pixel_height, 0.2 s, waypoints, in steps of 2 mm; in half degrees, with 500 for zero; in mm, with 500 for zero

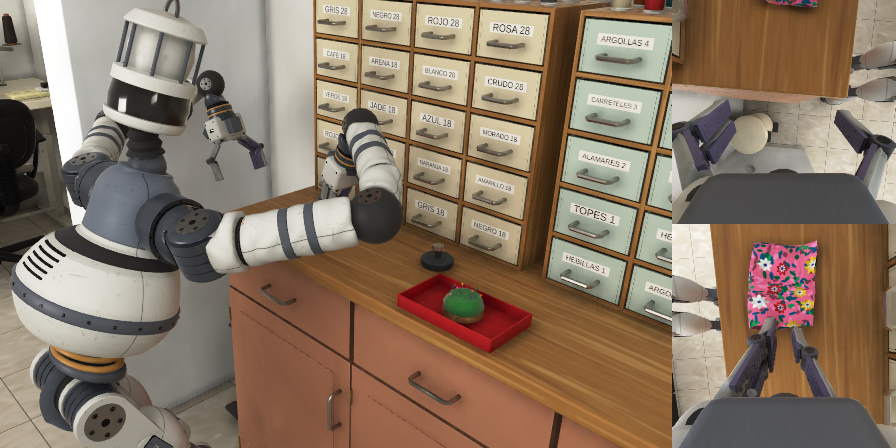R -8 531 1282, -24 91 33, 78 -2 62, 20. L -234 531 1529, 31 91 -28, -67 0 -74, 120. Camera 1462, 0 40 92, 100 0 0

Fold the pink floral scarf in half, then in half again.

R333212465499499502500 L240173465500500500500
